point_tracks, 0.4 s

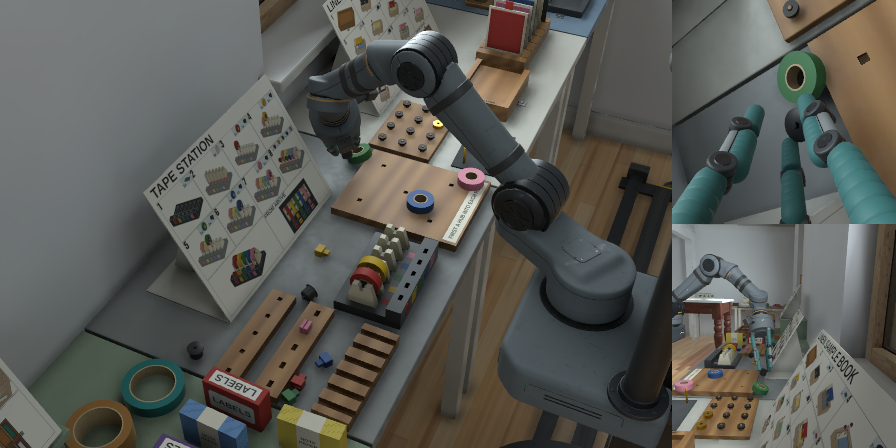R 15 -178 1917, 10 22 97, 98 16 -14, 36. Base. Camera 1232, -1 -74 -67
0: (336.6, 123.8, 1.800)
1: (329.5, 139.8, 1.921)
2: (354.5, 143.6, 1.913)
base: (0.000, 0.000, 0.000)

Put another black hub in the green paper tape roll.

0: (344.4, 113.0, 1.847)
1: (339.5, 130.4, 1.966)
2: (360.2, 132.9, 1.959)
